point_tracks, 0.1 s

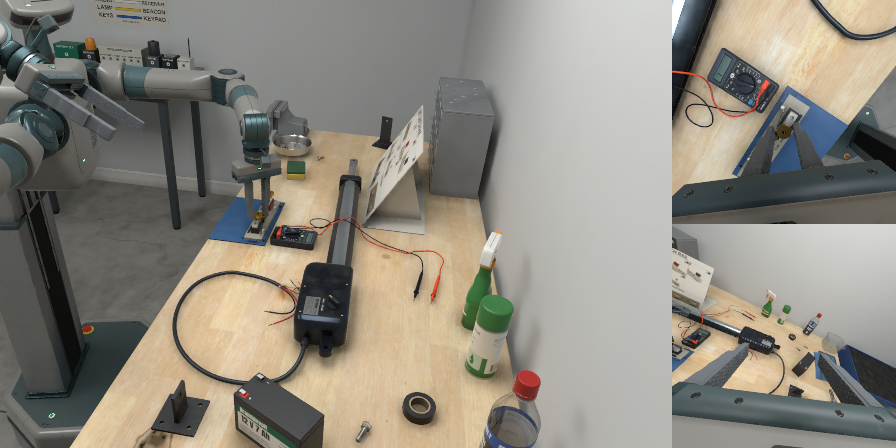R -386 -174 951, 82 54 16, 1 26 -96, 128. L -223 -31 1505, -5 86 51, -84 24 -49, 33. Base. Camera 1721, 6 -86 -51
0: (61.7, 88.3, 0.932)
1: (136.3, 123.7, 1.023)
2: (104.8, 130.9, 0.880)
10: (256.1, 174.3, 1.444)
11: (248.8, 214.3, 1.492)
12: (265.5, 210.0, 1.518)
base: (0.000, 0.000, 0.000)

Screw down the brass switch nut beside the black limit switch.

0: (61.4, 88.4, 0.932)
1: (136.1, 123.7, 1.022)
2: (104.5, 130.9, 0.880)
10: (256.0, 174.1, 1.442)
11: (247.9, 214.7, 1.488)
12: (266.1, 209.3, 1.520)
